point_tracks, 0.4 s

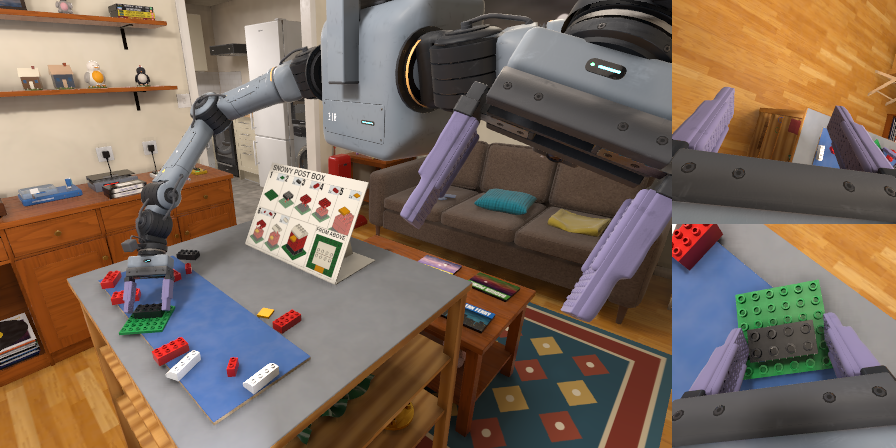R -454 200 896, 7 95 -31, -100 5 -8, 76. L 95 15 224, -51 86 5, -78 -49 40, 94. Base. Camera 551, -2 -93 -38
0: (150.7, 257.3, 0.934)
1: (167.0, 304.6, 0.900)
2: (125.8, 307.2, 0.892)
10: (603.4, 72.6, 0.218)
11: (412.3, 203.1, 0.247)
12: (593.3, 301.8, 0.201)
base: (0.000, 0.000, 0.000)

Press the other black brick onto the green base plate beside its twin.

0: (152.1, 241.2, 0.942)
1: (167.4, 287.8, 0.908)
2: (126.9, 289.7, 0.902)
10: (603.3, 73.2, 0.218)
11: (412.3, 203.5, 0.247)
12: (593.1, 302.2, 0.201)
